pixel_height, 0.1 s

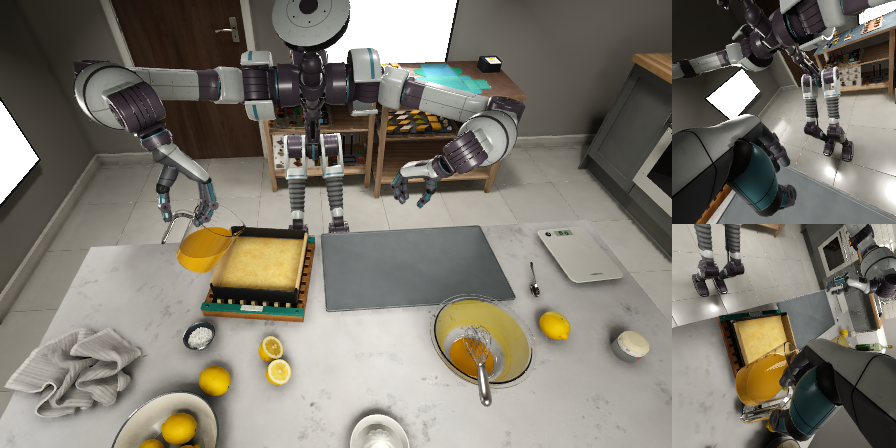R -360 600 648, -20 82 -54, 86 41 30, 43, tips 23 30 153, 29 92 154, 7 94 155. L 233 734 869, -1 100 1, 82 1 -57, 31, tips 21 -32 153, 30 -83 155, 6 -83 154. Base. Camera 913, 0 70 72, 100 0 0

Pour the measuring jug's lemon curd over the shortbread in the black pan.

R178211316500500503485t503532490i500481495m499487496 L412198179500500500499t500500500i500500500m500500500 B500500500
